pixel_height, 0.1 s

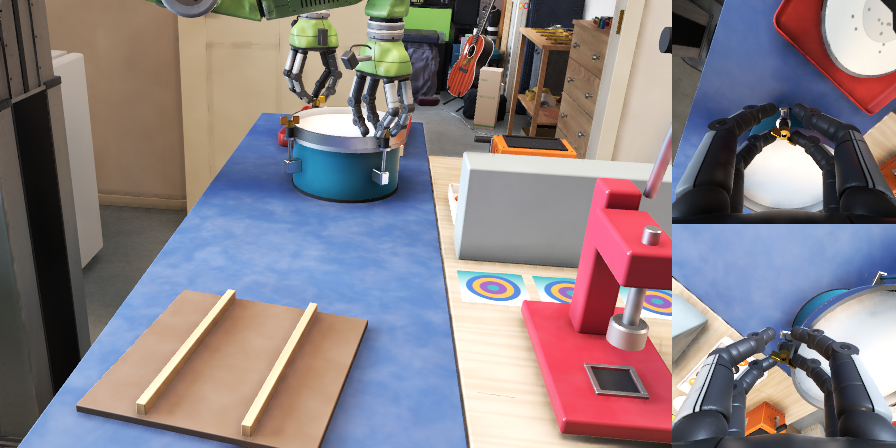R 87 313 1136, 0 100 0, -70 0 72, 15, tips 18 -16 147, 18 15 147, -18 17 147, -18 -16 147. L -35 313 1375, 0 100 0, 90 0 45, 16, tips 18 16 147, 18 -16 146, -18 -16 147, -18 16 147. Base. Camera 459, 2 40 92, 100 -4 0

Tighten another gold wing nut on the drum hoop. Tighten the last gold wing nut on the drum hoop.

R377127146500520500501t500500500i500501499m500497499r500501499 L313093146500520500499i500500500m500501500r500498500 B500500500
